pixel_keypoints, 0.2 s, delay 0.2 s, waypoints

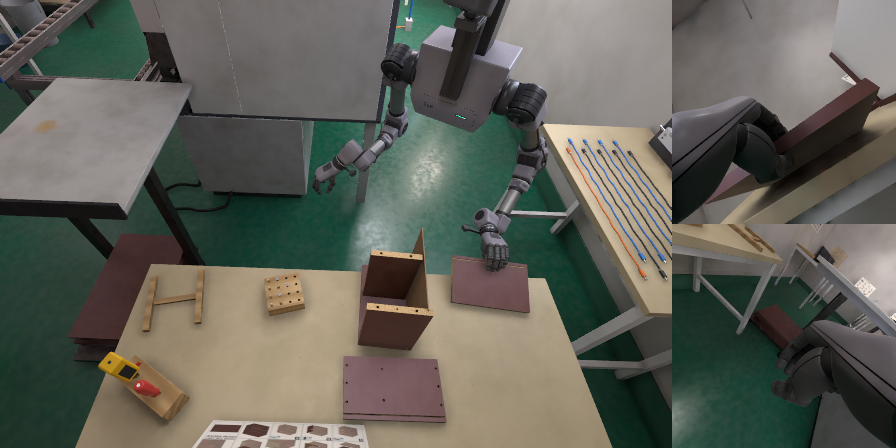R -53 -142 1470, -9 64 76, -97 13 -22, 17, tips 15 31 124, 22 63 125, 5 63 125, -11 40 66, -27 37 59. L 550 157 1220, -13 98 -12, 4 13 99, 13, tips 14 -35 122, 22 -62 125, 5 -62 125, -12 -62 121, -31 -60 109. Base. Camera 1855, 3 -61 -79

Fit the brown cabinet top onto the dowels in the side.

R489418500492449501482450499t499499500i500500500m500501500r500500500l500500500 L659511458654562458657563467t509453468i497530484m500517491r501510496l500504499 B500500500
